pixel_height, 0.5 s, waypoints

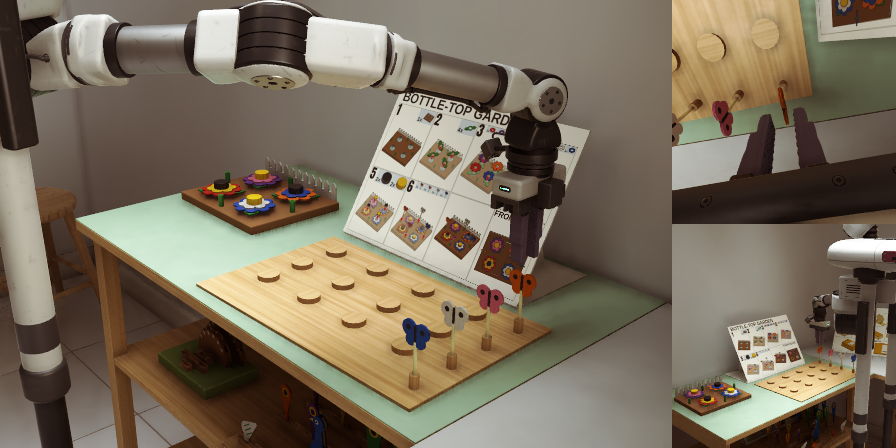R 269 465 1076, 2 100 -1, 74 0 67, 20. Base. Camera 601, 0 37 93, 100 0 0

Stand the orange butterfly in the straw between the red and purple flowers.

R521279090500502499500 B500500500
